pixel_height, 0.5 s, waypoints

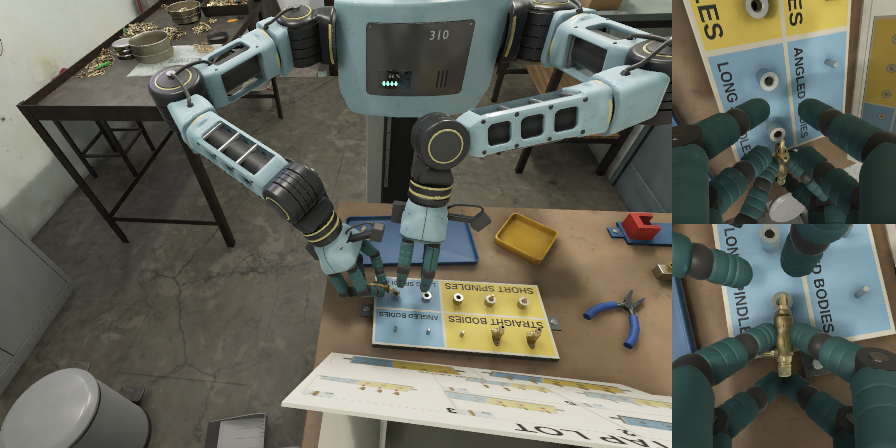R 28 534 339, 49 85 -19, -27 -6 -96, 5, tips 19 -10 130, 19 10 131, -19 3 129, -19 -6 129. L 97 496 333, -11 93 -36, -22 -38 -90, 17, tips 19 16 131, 19 -17 131, -19 -16 131, -19 16 131. Base. Camera 567, -4 74 67, 100 6 0

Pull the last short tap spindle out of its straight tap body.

R385258073496500482495t500521489i500463473m500470477r500530478 L437254114535473586498t500499500i500501500m500501500r500499500 B500500500
